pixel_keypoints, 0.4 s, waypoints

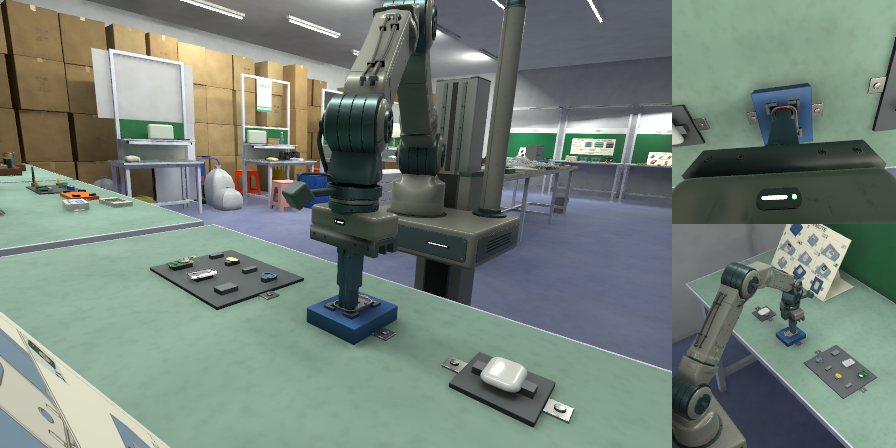R 17 98 494, -4 98 22, -71 -18 68, 0. Camera 240, 3 -98 -22

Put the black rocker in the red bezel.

R519478505519612507507606505
